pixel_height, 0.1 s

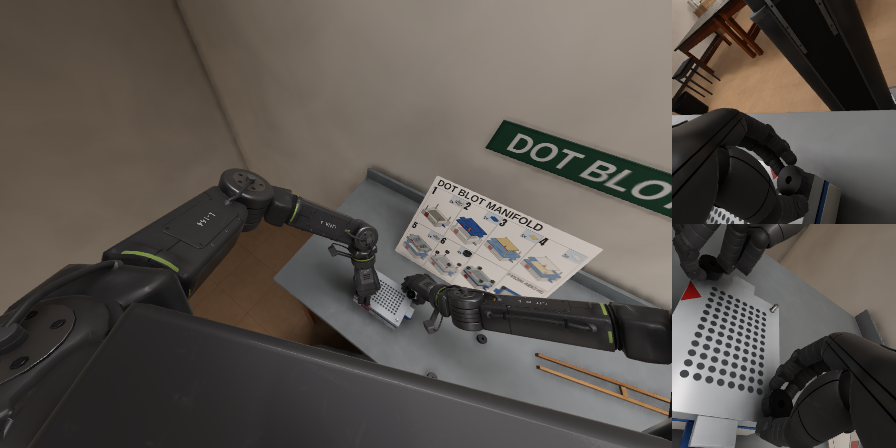R 222 671 193, 1 100 0, -47 0 88, 24, tips 14 20 105, 21 57 106, 5 57 105, -8 35 48, -18 34 44. L 71 670 199, -1 100 1, -22 -1 98, 25, tips 11 -21 104, 20 -59 105, 5 -57 105, -8 -35 47, -18 -35 43. Base. Camera 749, 0 83 55, 100 0 0

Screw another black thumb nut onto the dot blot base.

R410293079500431500501t498504500i499498500m501498500r499499507l501499506 L359291080500430499501t502497500i500502500m500502500r500501508l500502507 B500500500
